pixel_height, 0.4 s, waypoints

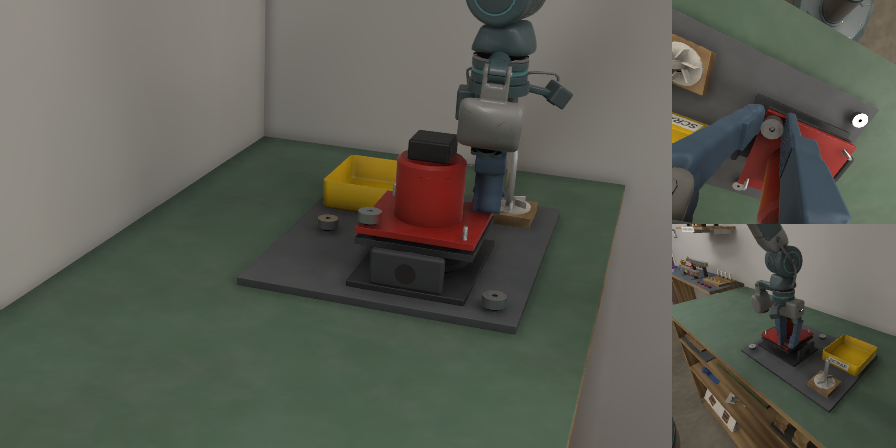R 196 402 1136, 0 100 0, -19 0 -98, 26. Camera 488, 1 36 93, 100 -4 0

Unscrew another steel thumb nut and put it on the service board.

R492198087499424501474
